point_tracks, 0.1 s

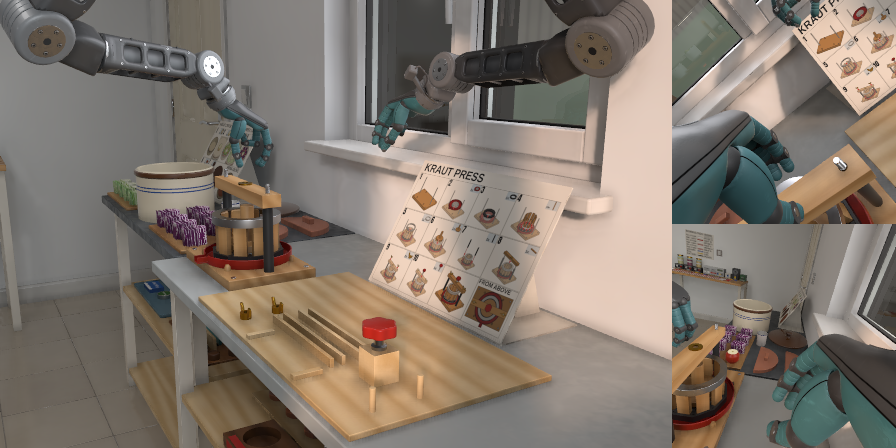R 100 -175 1447, -45 86 25, -28 -40 87, 20, tips 15 29 124, 23 64 125, 6 64 126, -10 40 66. L -190 -140 1490, -5 96 29, -88 10 -47, 32, tips 15 -23 125, 24 -71 126, 6 -70 125, -10 -40 66. Base. Camera 466, 0 -97 -22
0: (407.9, 91.1, 1.417)
1: (384.6, 144.5, 1.430)
2: (378.3, 138.9, 1.465)
3: (0.015, 0.029, 0.124)
4: (0.023, 0.064, 0.125)
5: (0.006, 0.064, 0.126)
6: (-0.010, 0.040, 0.066)
10: (249.6, 105.4, 1.456)
11: (238.0, 160.5, 1.478)
12: (260.1, 159.3, 1.503)
13: (0.015, -0.023, 0.125)
14: (0.024, -0.071, 0.126)
15: (0.006, -0.070, 0.125)
16: (-0.010, -0.040, 0.066)
base: (0.000, 0.000, 0.000)

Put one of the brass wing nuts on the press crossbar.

0: (408.0, 91.0, 1.417)
1: (384.7, 144.4, 1.430)
2: (378.4, 138.9, 1.465)
4: (0.024, 0.063, 0.125)
5: (0.006, 0.065, 0.126)
10: (254.1, 111.2, 1.407)
11: (242.2, 168.3, 1.428)
12: (265.2, 166.8, 1.453)
14: (0.024, -0.071, 0.125)
16: (-0.010, -0.040, 0.067)
